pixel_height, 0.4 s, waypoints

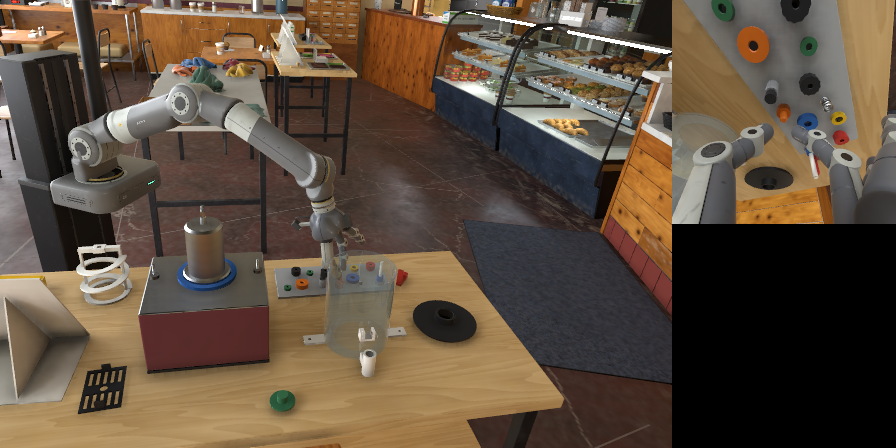R 54 714 1107, 28 96 -8, 32 -2 95, 23, tips 0 -26 176, 30 123 158, 0 20 178, -30 124 158. Base. Camera 787, 3 47 88, 100 -6 0

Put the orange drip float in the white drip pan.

R339267067500500500499t500502500i500502499m500502500r500501499 B500500500
